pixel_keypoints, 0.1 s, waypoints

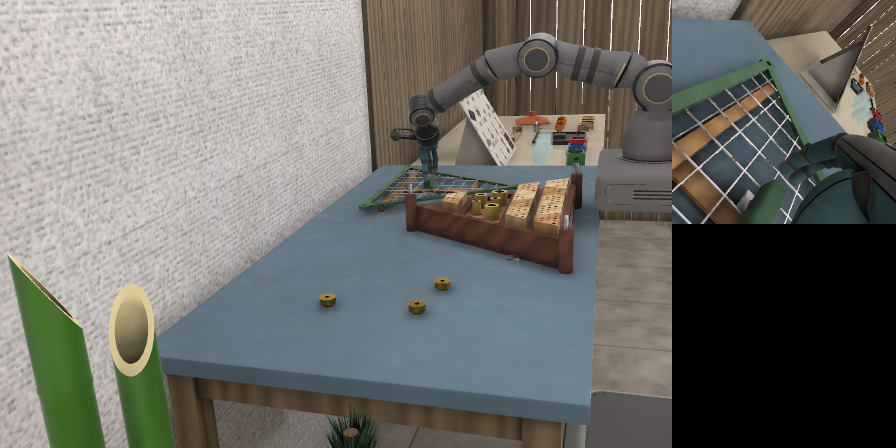R 254 -137 1931, 8 96 28, 35 -29 89, 75, tips 12 -5 105, 20 83 105, 6 83 106. Base. Camera 491, -8 -96 -28

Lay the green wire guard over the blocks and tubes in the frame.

R590366502587437500595424504t500500500i500500500m500500500 B500500500
